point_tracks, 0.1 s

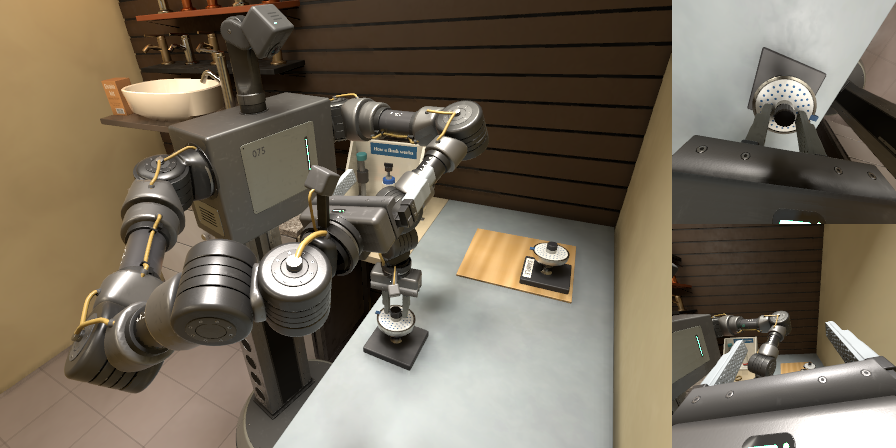R 66 -60 523, 51 -61 61, 79 6 -61, 110. L 148 212 966, 8 86 51, -91 -14 38, 35. Base. Camera 803, -9 -86 -50
0: (338.8, 234.0, 0.450)
1: (344.8, 178.3, 0.562)
2: (429.9, 177.0, 0.483)
10: (395.1, 270.1, 0.905)
11: (384.6, 306.5, 0.976)
12: (406.1, 311.4, 0.955)
base: (0.000, 0.000, 0.000)

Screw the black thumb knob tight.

0: (338.7, 233.9, 0.450)
1: (344.7, 178.2, 0.562)
2: (429.8, 176.9, 0.483)
10: (394.7, 270.0, 0.905)
11: (384.6, 310.6, 0.964)
12: (406.1, 307.4, 0.967)
